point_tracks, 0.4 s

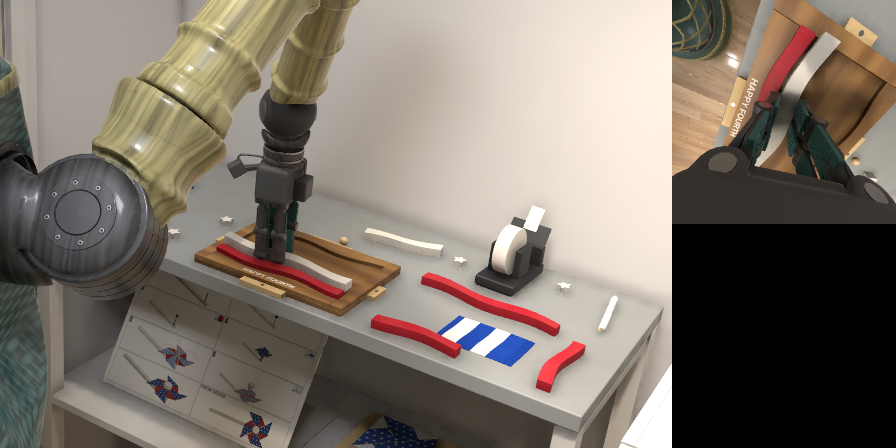R -99 35 1725, -11 90 42, 36 -35 86, 21. Camera 782, 10 -91 -40
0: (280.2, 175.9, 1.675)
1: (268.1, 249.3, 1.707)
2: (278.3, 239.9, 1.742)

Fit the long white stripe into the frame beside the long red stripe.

0: (280.1, 178.9, 1.674)
1: (271.9, 250.2, 1.715)
2: (276.9, 245.5, 1.732)
